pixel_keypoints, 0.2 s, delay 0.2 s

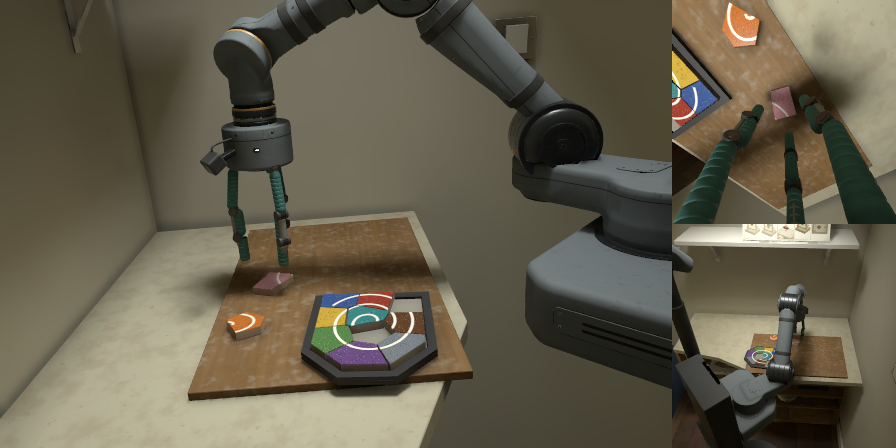R -103 40 884, 7 94 33, -99 9 -6, 64. Base. Camera 1243, -8 -94 -33

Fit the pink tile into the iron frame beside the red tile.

R424429501460535501407543502 B500500500
